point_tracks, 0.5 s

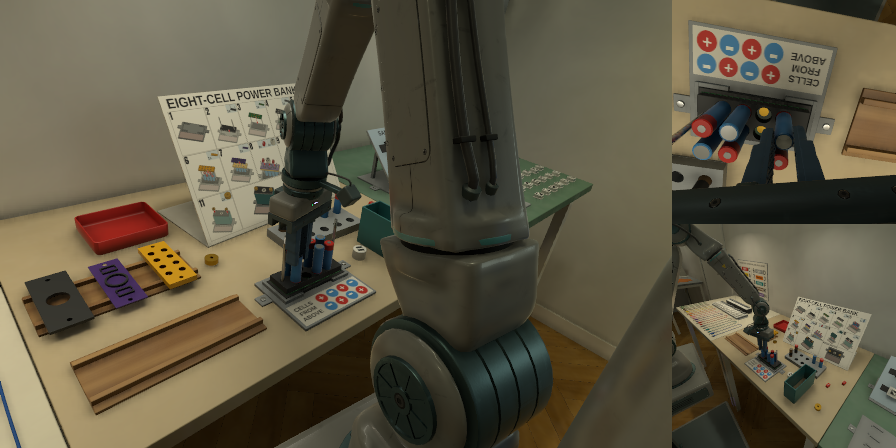R -66 52 726, -12 87 48, -52 36 -77, 17. Camera 1282, 12 -87 -48
0: (302.0, 189.6, 0.668)
1: (302.8, 249.2, 0.740)
2: (289.9, 258.1, 0.711)

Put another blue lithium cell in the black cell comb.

0: (302.0, 189.6, 0.668)
1: (305.2, 247.5, 0.745)
2: (287.0, 260.0, 0.705)
